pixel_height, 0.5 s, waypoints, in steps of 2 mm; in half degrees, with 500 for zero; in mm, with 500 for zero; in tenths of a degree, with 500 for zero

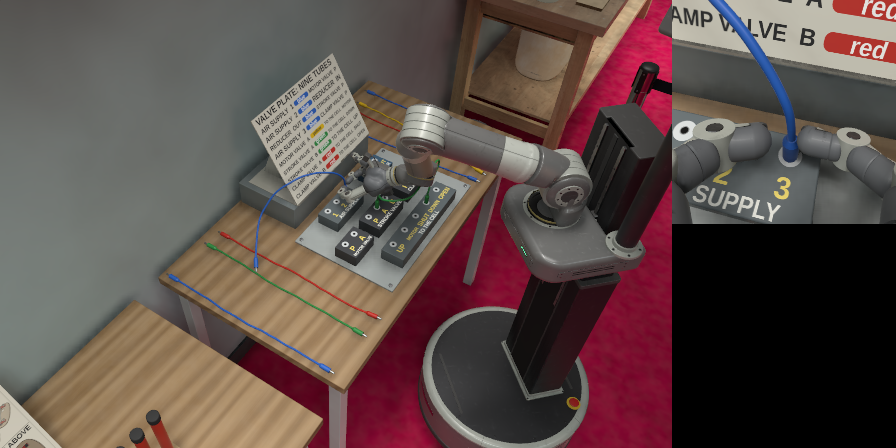R 30 1417 1454, -80 51 31, 37 1 93, 17, tips 0 -21 158, 30 118 162, 0 19 161, -30 105 170. Base. Camera 2344, 0 74 67, 100 0 0

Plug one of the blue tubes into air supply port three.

R352177474501502499498t500501500i500503497m500498499r500541460 B500500498
